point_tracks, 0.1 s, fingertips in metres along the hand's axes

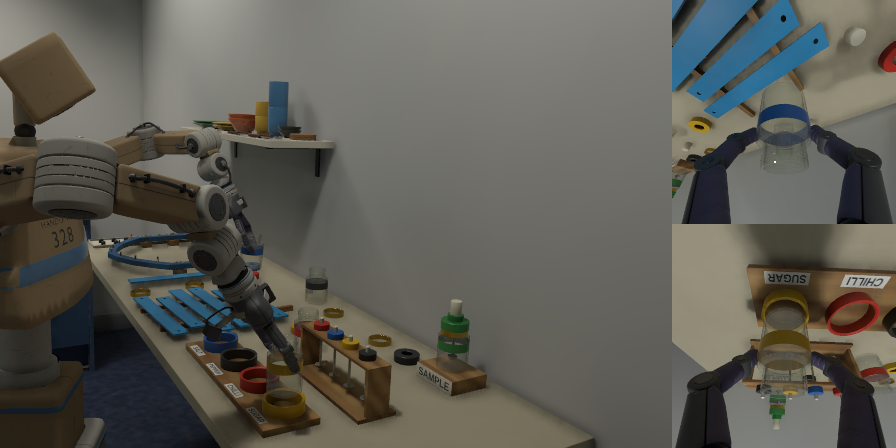R -89 227 1061, 42 81 41, -50 -18 85, 54, tips 0 -35 146, 0 36 146. L -230 59 1705, 41 89 19, -4 -20 98, 54, tips 0 36 145, 0 -35 146. Base. Camera 527, 4 -98 -18
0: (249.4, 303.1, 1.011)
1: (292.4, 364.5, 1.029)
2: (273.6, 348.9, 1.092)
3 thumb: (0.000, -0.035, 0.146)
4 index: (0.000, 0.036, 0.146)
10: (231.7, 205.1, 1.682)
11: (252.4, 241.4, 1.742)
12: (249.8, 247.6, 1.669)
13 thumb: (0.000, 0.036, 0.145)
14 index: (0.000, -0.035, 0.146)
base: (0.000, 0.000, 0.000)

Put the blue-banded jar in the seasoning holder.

0: (248.9, 302.9, 1.010)
1: (290.0, 362.7, 1.035)
2: (274.9, 350.2, 1.085)
3 thumb: (0.000, -0.001, 0.134)
4 index: (0.000, -0.013, 0.125)
10: (227.7, 207.2, 1.633)
11: (249.2, 246.0, 1.679)
12: (244.8, 250.8, 1.621)
13 thumb: (0.000, 0.001, 0.134)
14 index: (0.000, 0.013, 0.125)
